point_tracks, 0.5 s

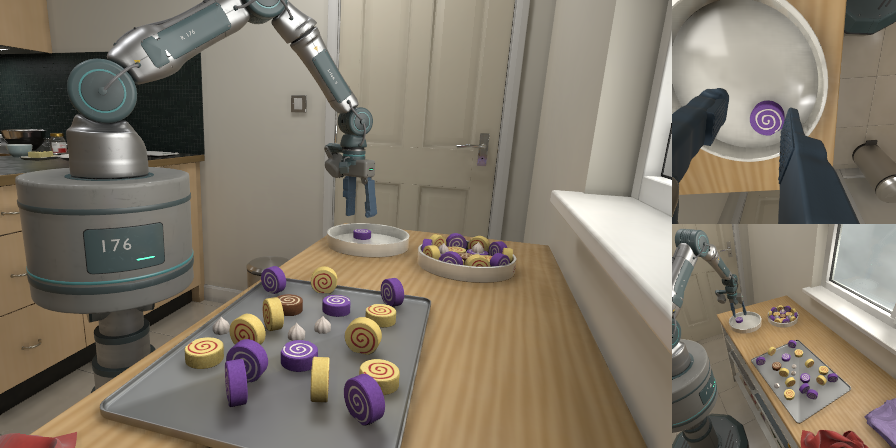R 45 -36 1226, -3 97 23, -76 -17 62, 56. Base. Camera 335, 3 -97 -23
0: (352.5, 168.0, 1.198)
1: (361.8, 212.5, 1.202)
2: (340.6, 208.4, 1.250)
base: (0.000, 0.000, 0.000)

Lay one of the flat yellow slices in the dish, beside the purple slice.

0: (335.0, 172.3, 1.066)
1: (344.2, 222.9, 1.065)
2: (323.2, 216.8, 1.124)
